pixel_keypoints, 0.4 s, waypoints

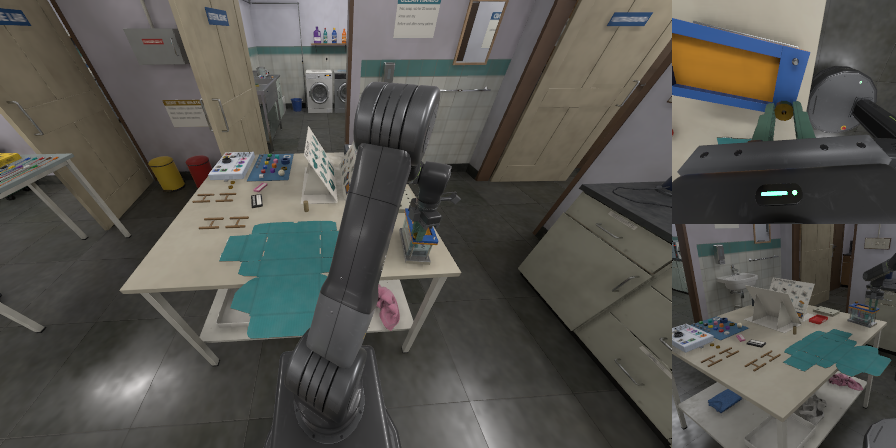R 283 37 780, 0 76 64, 21 63 -75, 23. Base. Head -4 40. Camera 674, 0 -76 -64

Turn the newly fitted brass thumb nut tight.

R588472499581512486579516513 B500500500 E501500
